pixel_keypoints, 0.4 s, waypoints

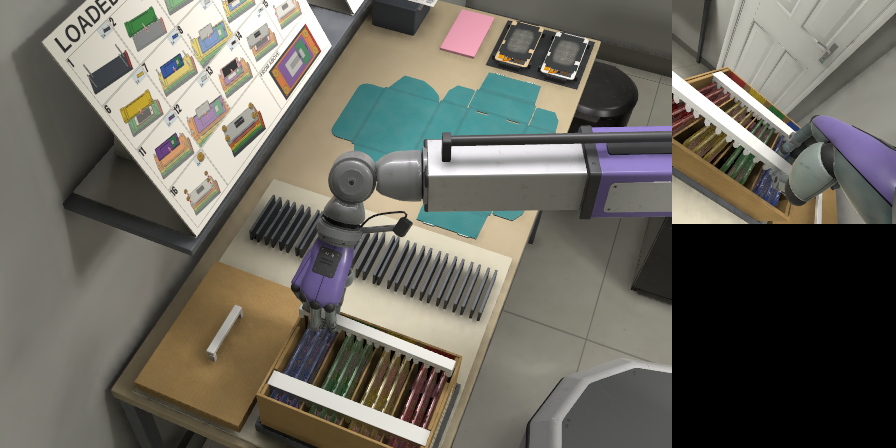R -7 143 1229, 0 63 77, -41 70 -58, 12, tips 14 34 121, 23 61 122, 5 61 122, -8 28 65, -17 31 56. Base. Camera 1205, 0 -63 -77

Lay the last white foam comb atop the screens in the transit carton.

R496571514497637507492650512t502518493i499490497m500490496r500500499l501500501
